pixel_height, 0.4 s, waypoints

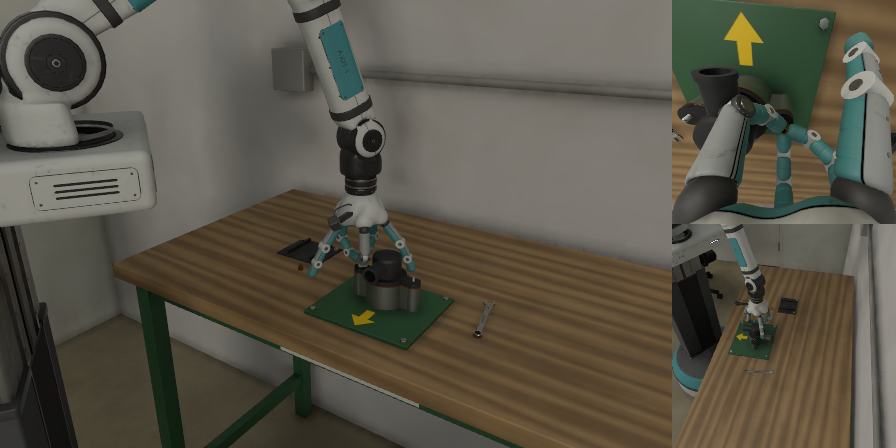R 44 473 978, 0 100 0, -10 0 100, 5, tips 0 -10 131, 96 -31 142, 7 9 131, -6 8 131, -94 -31 143. Base. Camera 546, 0 37 93, 100 1 0

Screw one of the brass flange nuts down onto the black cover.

R361262073500500500497t500502499i500500500m498498499r501499500l500500500
